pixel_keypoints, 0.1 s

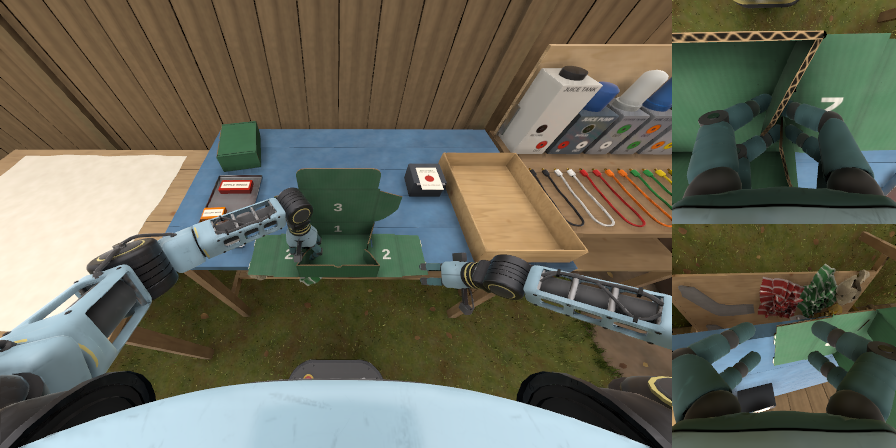R 278 144 651, -27 18 95, -96 -6 -26, 53, tips 19 -35 119, 19 34 120, -19 35 120, -19 -34 121. L -94 87 702, 1 58 81, -100 -2 2, 0, tips 18 -6 122, 19 -19 129, -19 -6 126, -19 7 125. Base. Head 0 54. Camera 1444, 0 -58 -81

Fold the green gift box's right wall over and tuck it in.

R632605499608588505585590498t500499500i500503498m500502498r500497498 L465511511466542509472542510t500482484i500523491m500514492r500485492 B500500500 E500500
